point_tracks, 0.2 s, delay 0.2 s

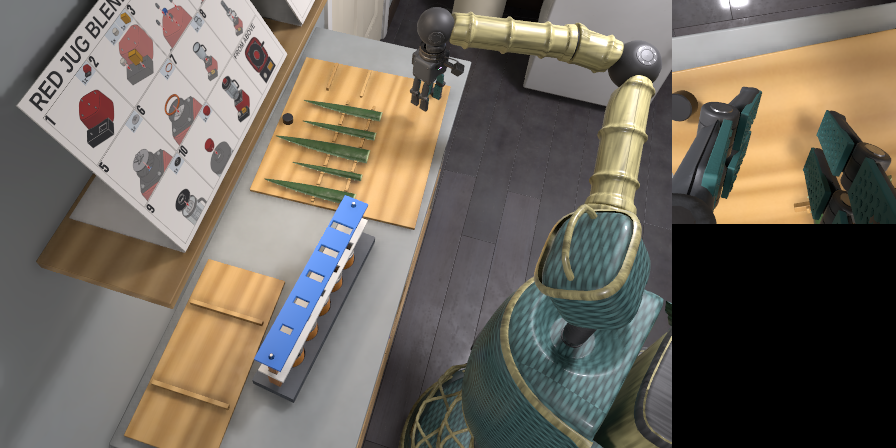R 240 -340 1668, 3 53 85, -68 63 -37, 44. Base. Camera 2223, 0 -52 -86
0: (430.1, 61.0, 1.566)
1: (433.1, 88.4, 1.680)
2: (417.9, 101.7, 1.656)
base: (0.000, 0.000, 0.000)

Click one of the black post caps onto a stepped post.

0: (441.2, 48.7, 1.636)
1: (445.4, 77.4, 1.745)
2: (426.7, 86.6, 1.729)
